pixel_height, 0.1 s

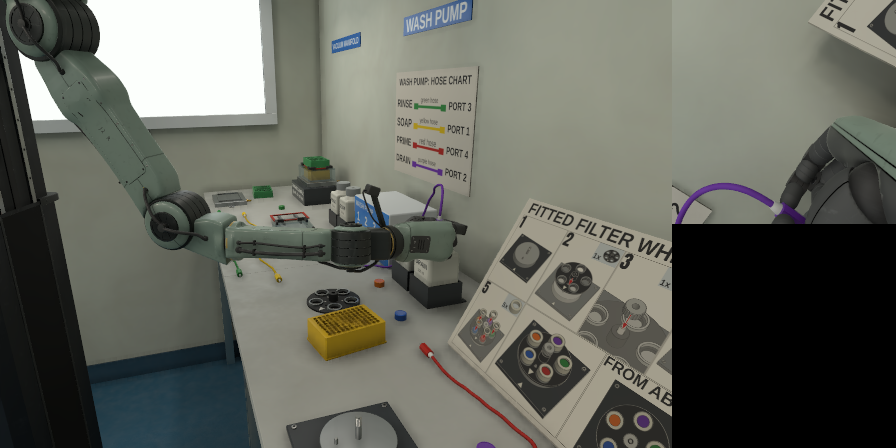R 221 284 945, 36 9 93, 93 9 -36, 0, tips 23 42 128, 24 69 130, 8 54 76, -14 52 67. Base. Camera 458, 0 29 96, 100 1 0

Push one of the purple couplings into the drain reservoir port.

R438224170500500500499t502518491i504483490m500500500r500500500 B500500500
